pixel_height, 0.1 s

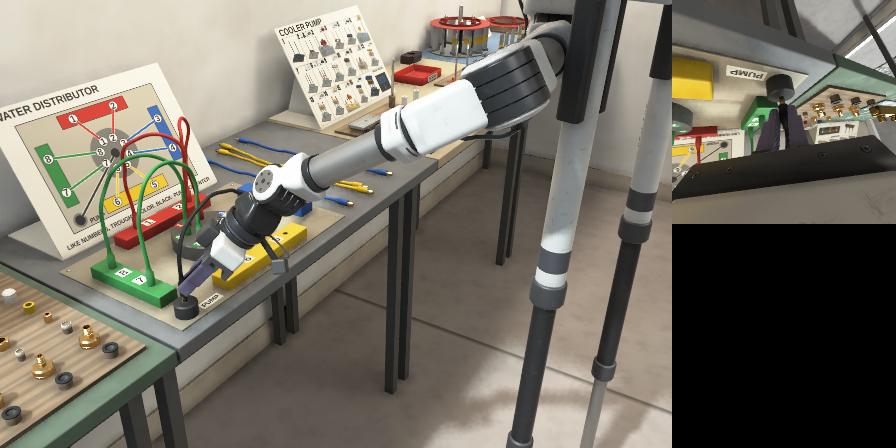R -247 580 889, -70 71 -5, 6 -1 -100, 12. Base. Camera 641, -1 47 88, 100 2 0

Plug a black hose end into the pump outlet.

R186283060500500500488 B500500500
